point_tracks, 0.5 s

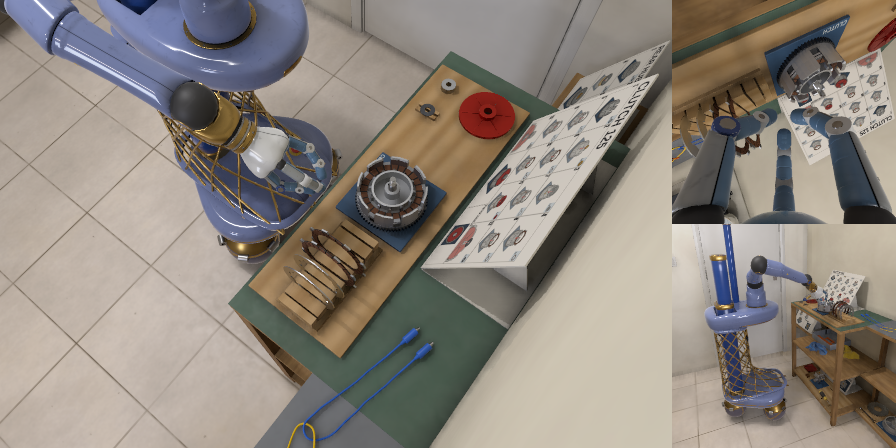R -37 -75 1006, 75 45 48, 66 -49 -57, 19, tips 0 -18 147, 15 9 147, -15 9 146. Base. Camera 1838, -5 -41 -91
0: (260.3, 147.4, 0.949)
1: (307.8, 187.2, 1.018)
2: (321.6, 175.7, 0.995)
3: (0.000, -0.018, 0.147)
4: (0.015, 0.009, 0.147)
5: (-0.015, 0.009, 0.146)
base: (0.000, 0.000, 0.000)

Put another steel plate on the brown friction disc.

0: (228.6, 182.7, 0.923)
1: (271.4, 236.9, 0.970)
2: (286.9, 220.3, 0.972)
5: (-0.016, 0.010, 0.146)
